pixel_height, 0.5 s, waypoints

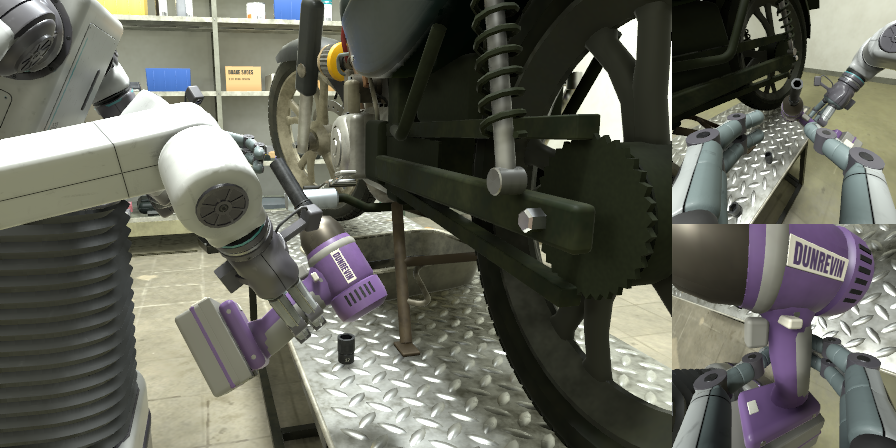R -57 248 603, 24 76 61, 60 38 -70, 32, tips 0 -18 143, 12 31 147, -12 31 148. L -141 90 769, 75 26 -60, -64 11 -76, 44, tips 0 31 145, 12 -30 147, -12 -30 147. Camera 388, 0 23 97, 100 1 0

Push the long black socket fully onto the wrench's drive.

R292305143497497498485t500532481i500460484m500460483 L238162299500500500499t500500500i500500500m500500500
